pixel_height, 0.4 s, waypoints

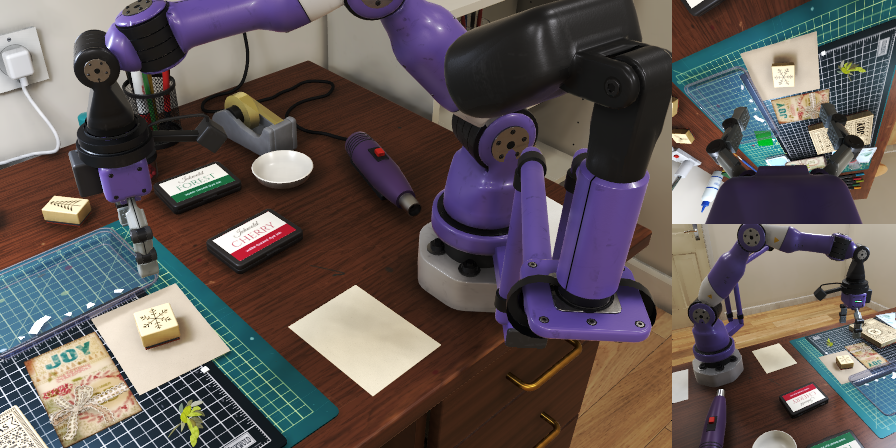R -210 468 594, 0 100 0, 42 0 -91, 82. Camera 600, -1 60 80, 100 1 0

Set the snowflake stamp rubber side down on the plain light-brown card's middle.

R138245134500500500500
